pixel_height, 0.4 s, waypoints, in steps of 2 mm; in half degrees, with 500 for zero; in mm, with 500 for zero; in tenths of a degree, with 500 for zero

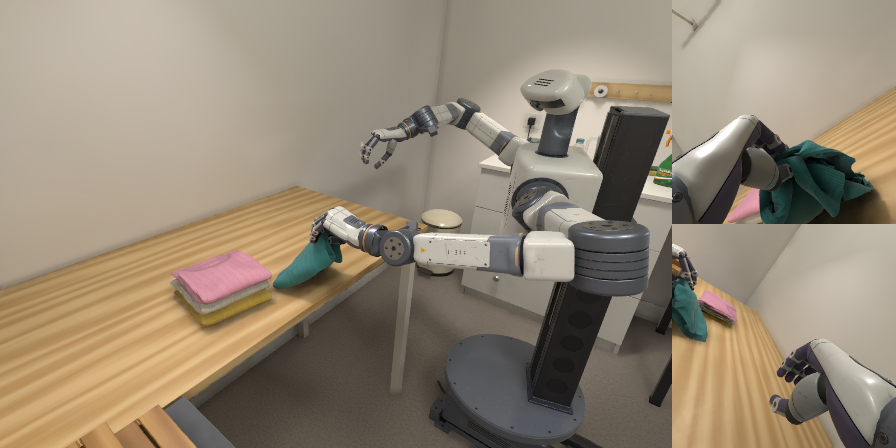R 118 328 1177, -46 88 -14, -83 -48 -27, 27, tips 15 26 124, 21 67 125, 4 68 126, -12 68 122, -27 70 109. L -28 398 787, -58 66 47, 52 75 -41, 3, tips 16 -36 125, 21 -55 127, 3 -53 126, -12 -47 121, -28 -49 109. Base. Camera 1315, 0 42 91, 100 -1 0

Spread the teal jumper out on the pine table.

R371161493500500500499t500500500i500500500m500500500r500500500l500499500 L316218476497497497497t504462481i498524489m501511494r500503499l500500500 B500500500
